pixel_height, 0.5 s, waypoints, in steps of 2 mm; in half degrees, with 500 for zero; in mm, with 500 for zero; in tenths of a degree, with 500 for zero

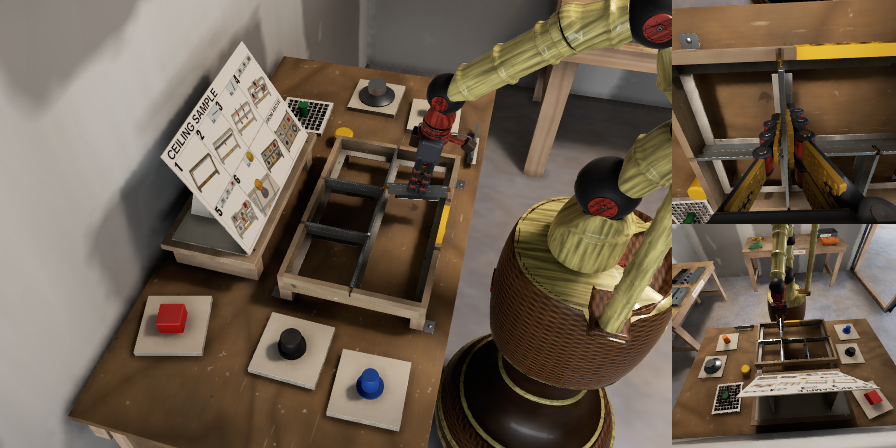R 171 1042 1037, -13 99 4, -28 0 -96, 4. Base. Camera 1978, -2 75 66, 100 2 0

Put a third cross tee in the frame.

R415188463500500502496 B500500500
